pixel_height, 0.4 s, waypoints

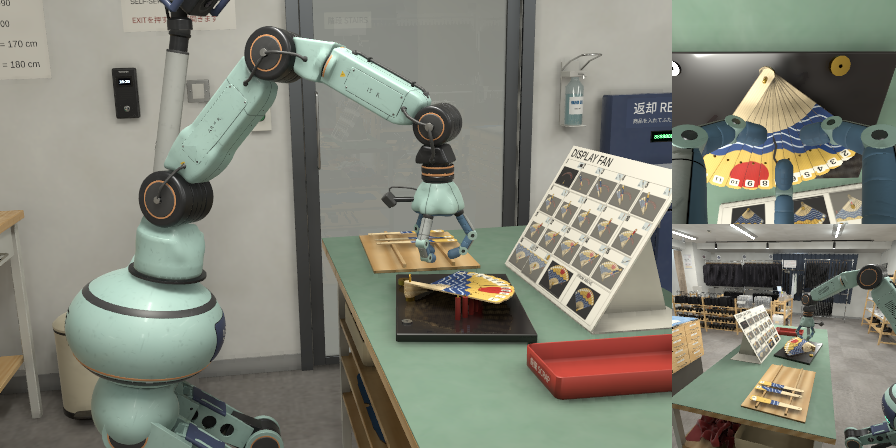R 180 359 1267, 1 100 2, 57 -2 82, 35, tips 0 -26 132, 22 12 132, -22 13 132. Base. Camera 452, -1 22 98, 100 3 0

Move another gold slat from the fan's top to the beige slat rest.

R442282062497509500499i499500500m500500500 B500500500
